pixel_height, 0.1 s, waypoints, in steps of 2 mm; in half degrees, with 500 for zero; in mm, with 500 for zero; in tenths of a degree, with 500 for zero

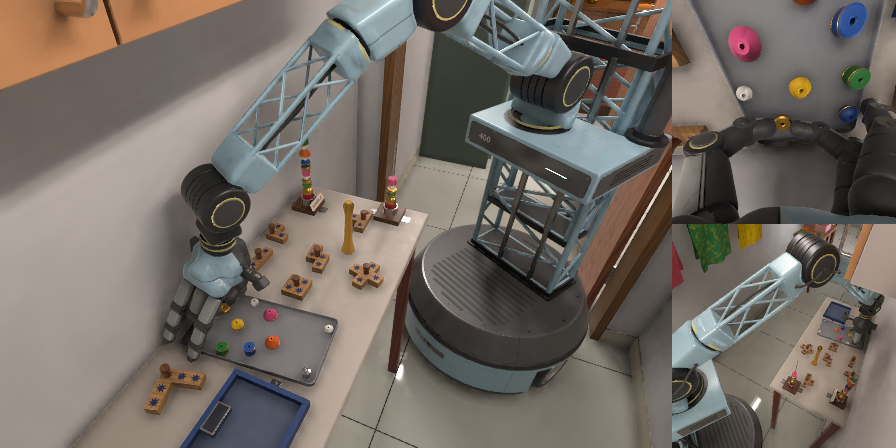R -231 650 540, -15 99 4, -53 -4 -85, 16, tips 0 -22 158, 30 104 171, 0 17 160, -30 105 172. Base. Camera 1357, -1 63 77, 100 1 0

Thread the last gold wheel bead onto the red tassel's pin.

R229291372499500500485t500503499i500495503m500496497r500498501 B500500499
